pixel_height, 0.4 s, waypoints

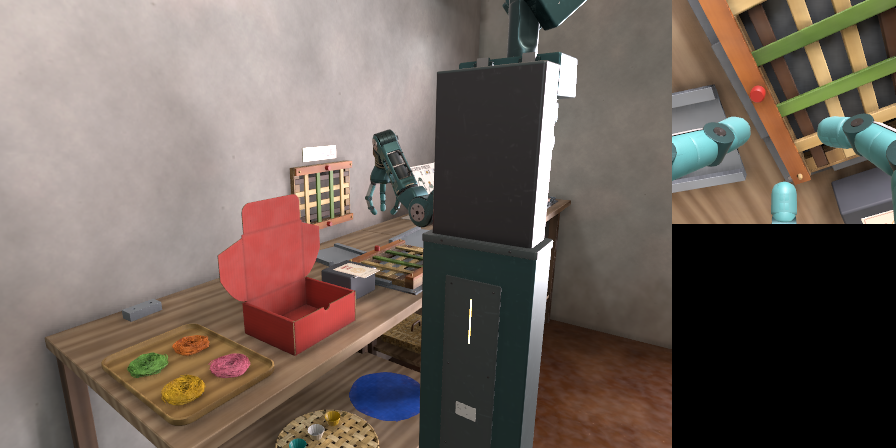R 156 295 1442, 0 100 0, -6 0 -100, 52, tips 0 -34 153, 30 17 153, -30 17 153. Base. Camera 492, -1 23 97, 100 3 0

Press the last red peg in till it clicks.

done
